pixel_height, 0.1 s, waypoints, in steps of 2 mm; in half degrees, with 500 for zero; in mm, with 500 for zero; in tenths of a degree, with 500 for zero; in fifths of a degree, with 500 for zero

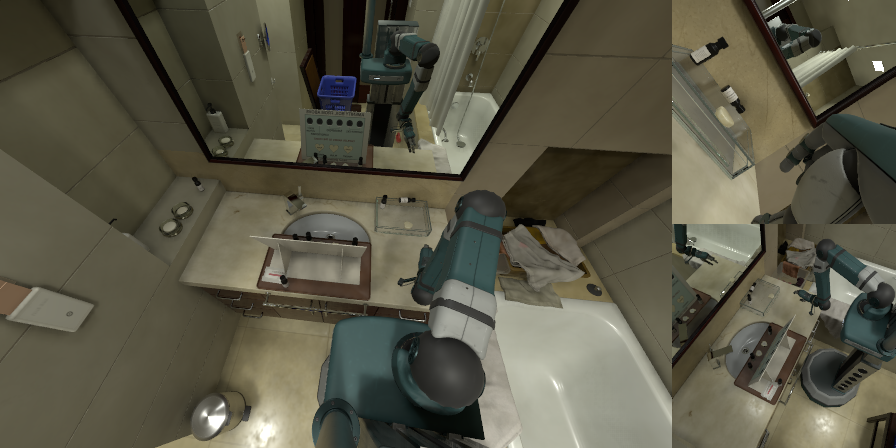R 383 858 436, 40 79 47, 16 -57 81, 33, tips 15 14 125, 15 80 126, 6 44 74. Base. Head 8 55. Camera 1755, 0 82 57, 100 0 0

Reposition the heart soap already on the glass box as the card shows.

R420245451484485488501t500500500i500500500m500500500 B500500501 E500500
